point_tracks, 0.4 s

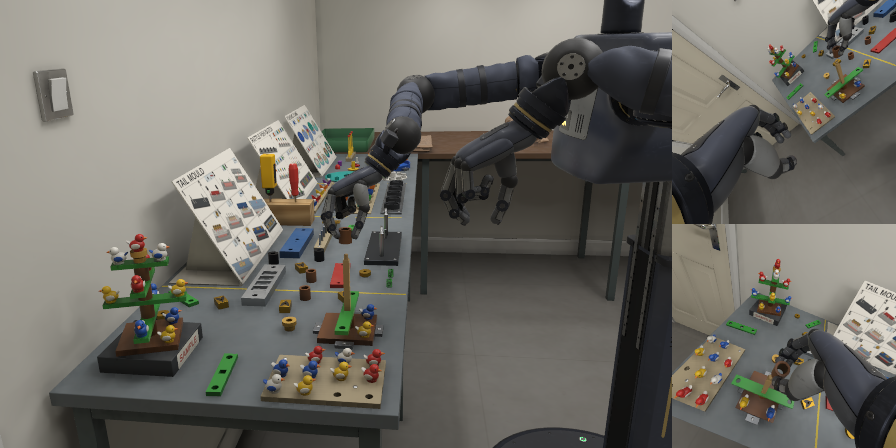R 19 16 1119, -3 100 -4, -99 -3 16, 18, tips 15 30 124, 24 63 125, 6 64 125, -10 43 56, -22 42 51. L 203 -14 803, 4 95 31, 97 4 -25, 28, tips 14 -25 125, 23 -68 125, 6 -68 125, -10 -40 66, -21 -39 60. Base. Camera 1374, -3 -95 -31
0: (346.9, 170.1, 1.125)
1: (354.6, 231.2, 1.116)
2: (335.2, 230.7, 1.122)
3: (0.015, 0.030, 0.124)
4: (0.024, 0.063, 0.125)
5: (0.006, 0.064, 0.125)
6: (-0.010, 0.043, 0.056)
7: (-0.022, 0.042, 0.051)
10: (482.6, 127.4, 0.766)
11: (496.7, 213.4, 0.797)
12: (461.8, 212.2, 0.809)
13: (0.014, -0.025, 0.125)
14: (0.023, -0.068, 0.125)
15: (0.006, -0.068, 0.125)
16: (-0.010, -0.040, 0.066)
17: (-0.021, -0.039, 0.060)
base: (0.000, 0.000, 0.000)

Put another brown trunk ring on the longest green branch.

0: (347.5, 176.8, 1.118)
1: (351.2, 238.3, 1.110)
2: (339.1, 237.9, 1.113)
3: (0.016, 0.041, 0.121)
4: (0.023, 0.058, 0.124)
5: (0.006, 0.058, 0.123)
6: (-0.011, 0.042, 0.056)
7: (-0.021, 0.041, 0.051)
10: (482.4, 127.0, 0.766)
11: (496.6, 213.0, 0.798)
12: (461.5, 211.8, 0.810)
13: (0.015, -0.025, 0.125)
14: (0.024, -0.068, 0.126)
15: (0.006, -0.067, 0.125)
17: (-0.022, -0.039, 0.059)
base: (0.000, 0.000, -0.001)
